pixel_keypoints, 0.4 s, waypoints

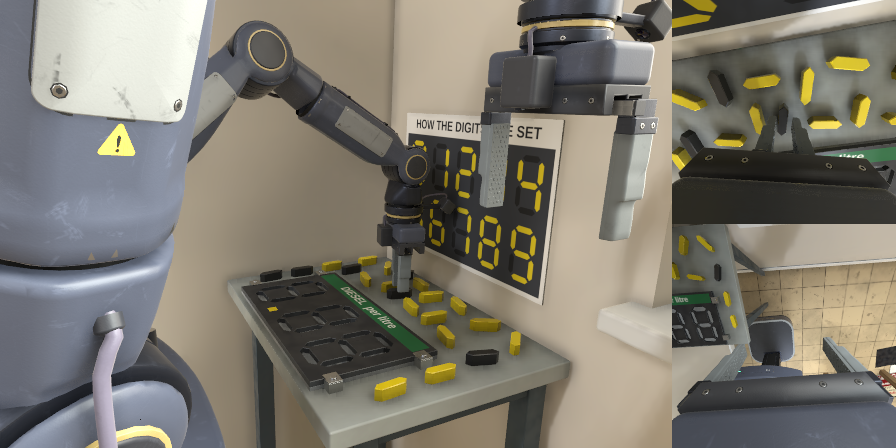R 170 -15 391, -1 97 25, 44 23 -87, 110. L 122 110 914, 0 97 25, 19 25 -95, 22. Base. Camera 360, 0 -97 -25

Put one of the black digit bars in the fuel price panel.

R725239503 L564500504563594515561589493 B500500500
